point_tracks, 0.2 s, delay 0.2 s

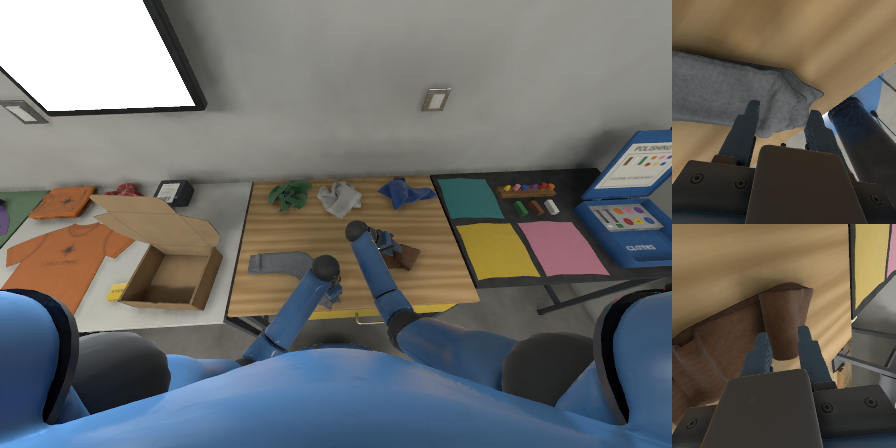R 226 102 865, 71 35 61, 70 -38 -60, 30. L -28 247 799, 0 56 83, 63 65 -44, 50. Base. Head 0 56. Camera 1642, 0 -56 -83
0: (374.7, 240.1, 0.792)
1: (388.0, 251.3, 0.880)
2: (399.1, 247.4, 0.850)
10: (326.2, 280.5, 0.700)
11: (333.4, 300.2, 0.784)
12: (321.4, 284.8, 0.815)
base: (0.000, 0.000, 0.000)
head: (0.001, 0.977)

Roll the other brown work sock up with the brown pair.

0: (387.0, 234.1, 0.762)
1: (389.0, 248.9, 0.865)
2: (405.7, 245.3, 0.837)
10: (326.4, 280.5, 0.700)
11: (333.5, 300.1, 0.784)
12: (321.5, 284.8, 0.815)
